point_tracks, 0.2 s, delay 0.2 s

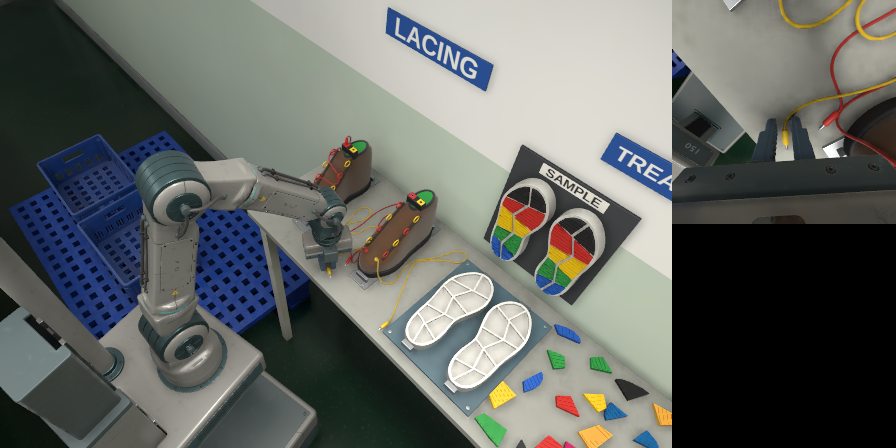R -21 101 1211, 0 61 79, 97 -18 14, 17. Camera 1034, 0 -61 -79
0: (326.1, 235.1, 1.115)
1: (319.6, 264.8, 1.208)
2: (333.9, 262.0, 1.213)

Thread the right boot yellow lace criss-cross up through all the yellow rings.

0: (326.5, 234.7, 1.116)
1: (323.3, 263.8, 1.210)
2: (331.1, 262.3, 1.213)
